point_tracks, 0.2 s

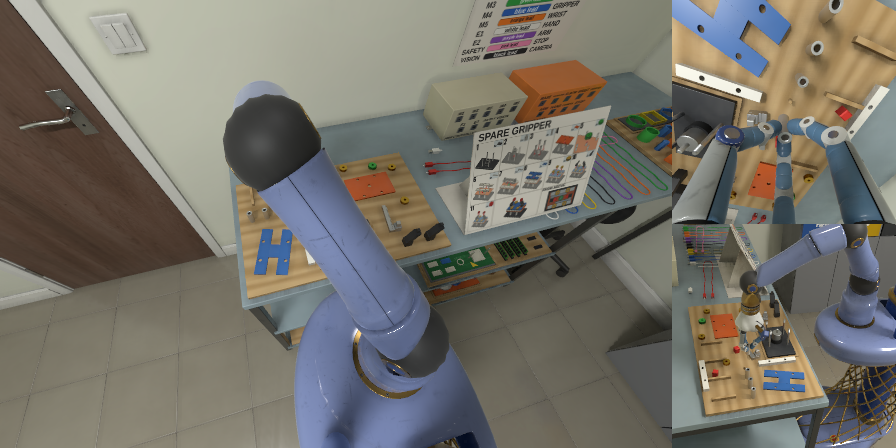R -116 -89 784, 0 53 84, -9 -84 53, 9, tips 0 -11 145, 11 6 146, -11 6 146. Base. Head -15 57. Camera 728, 0 -54 -84
0: (287.9, 160.8, 0.683)
1: (294.1, 195.6, 0.776)
2: (293.9, 187.7, 0.792)
3: (0.000, -0.011, 0.145)
4: (0.011, 0.006, 0.146)
5: (-0.011, 0.006, 0.146)
base: (0.000, 0.000, 0.000)
head: (-0.269, 0.999)

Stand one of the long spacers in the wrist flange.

0: (297.8, 159.1, 0.651)
1: (303.2, 198.8, 0.739)
2: (302.7, 184.6, 0.766)
3: (0.000, 0.015, 0.127)
4: (-0.024, -0.013, 0.115)
5: (0.023, -0.013, 0.115)
